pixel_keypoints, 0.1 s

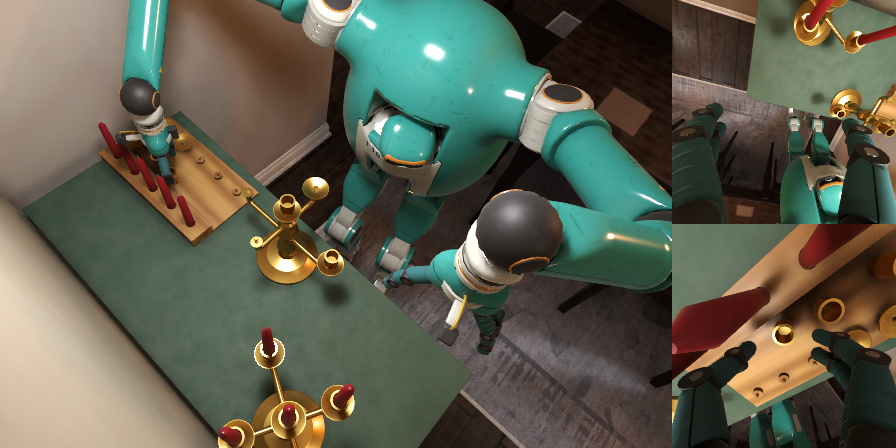R -408 -143 1093, -9 46 88, -26 -87 42, 61, tips 0 -40 145, 12 39 146, -12 39 146. L 139 116 605, -10 47 88, -85 -50 17, 126, tips 0 75 145, 12 -74 147, -12 -74 147. Base. Camera 1014, 10 -47 -88

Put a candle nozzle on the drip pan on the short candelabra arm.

R320370507335434508332398504t500505500i500495500m500495500 L633578500 B500500500
